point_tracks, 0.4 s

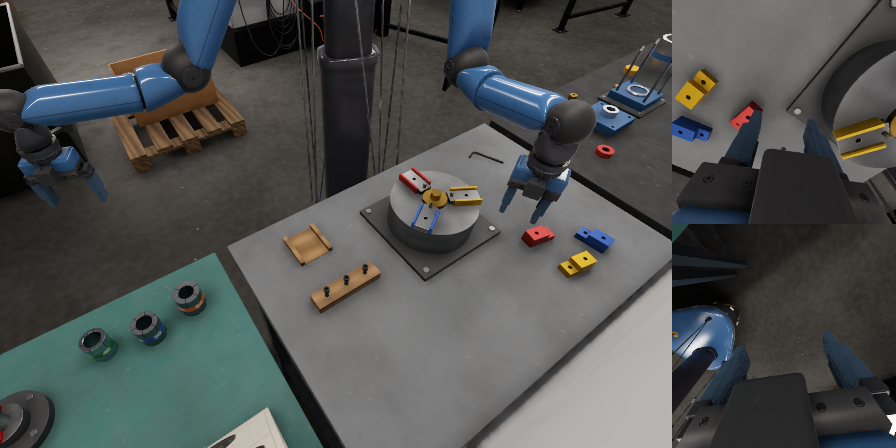R -586 -60 836, 1 65 76, -99 14 -10, 94. L 398 -29 796, 0 64 77, -86 -38 33, 54. Base. Camera 715, -1 -65 -76
0: (45.0, 155.1, 0.744)
1: (103.6, 193.4, 0.842)
2: (50.6, 199.8, 0.830)
10: (542.5, 167.6, 0.704)
11: (501.4, 203.3, 0.808)
12: (536.7, 216.1, 0.784)
base: (0.000, 0.000, 0.000)

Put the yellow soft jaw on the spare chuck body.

0: (45.1, 155.0, 0.744)
1: (103.6, 193.3, 0.842)
2: (50.6, 199.7, 0.830)
10: (589.8, 190.9, 0.702)
11: (545.3, 220.4, 0.813)
12: (577.5, 241.3, 0.775)
